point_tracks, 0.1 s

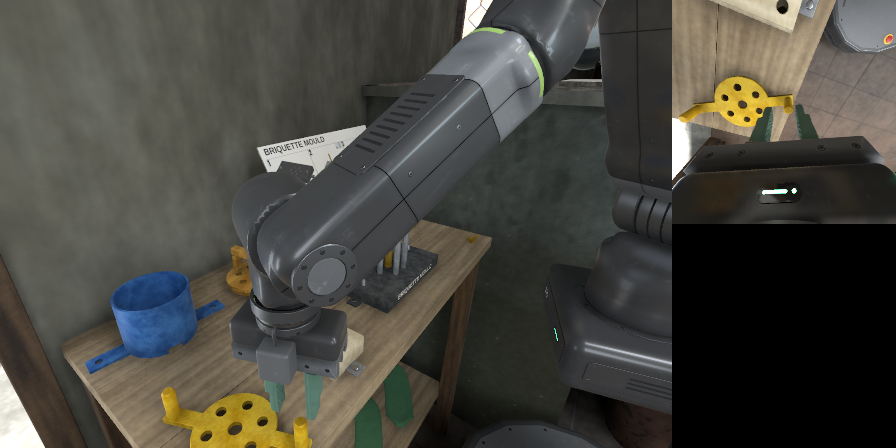R -47 202 395, 1 91 41, 97 9 -23, 32. Camera 418, 0 -91 -41
0: (287.8, 315.2, 0.347)
1: (273.0, 395.3, 0.401)
2: (316.0, 404.8, 0.390)

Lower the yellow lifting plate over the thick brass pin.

0: (291.7, 319.6, 0.340)
1: (276.2, 400.6, 0.395)
2: (320.1, 409.9, 0.384)
